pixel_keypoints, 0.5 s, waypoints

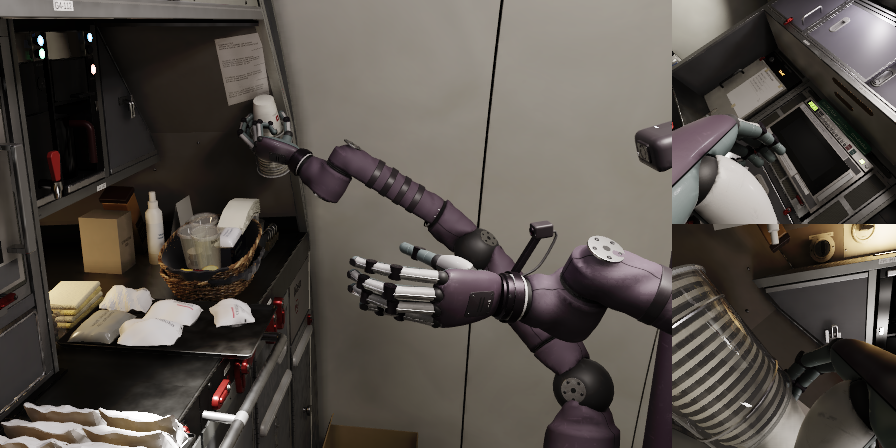R -168 -253 1618, -22 -85 48, -98 18 -11, 59, tips 15 4 140, 24 78 141, 6 76 140, -9 32 70, -22 32 62. L 64 44 879, -84 -28 47, 52 -14 84, 114, tips 15 24 137, 21 -109 141, 4 -109 141, -13 -110 136, -28 -111 118. Camera 600, 0 -96 -29

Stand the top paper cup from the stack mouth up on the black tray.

R437395496441330493416337495t500506500i500496500m500497499r500501493l500501494 L633594500570535500523564500
